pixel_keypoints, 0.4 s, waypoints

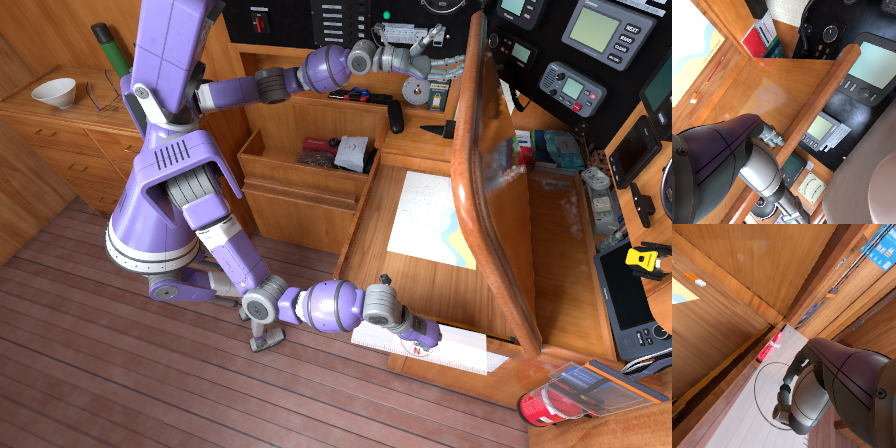R 210 294 823, 6 62 78, 97 14 -18, 4, tips 18 33 106, 18 60 108, 7 45 63, -10 42 56. L 276 -428 780, 66 -5 -75, -71 -37 -60, 96, tips 15 12 123, 21 -98 126, 4 -106 125, -13 -107 121. Camera 958, -6 -62 -78

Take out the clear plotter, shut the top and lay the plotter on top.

R585683449574705454580707456t501507496i501493496m500500500r500500500 L573265497601210498624257491t500500500i501507502m500501500r500500501
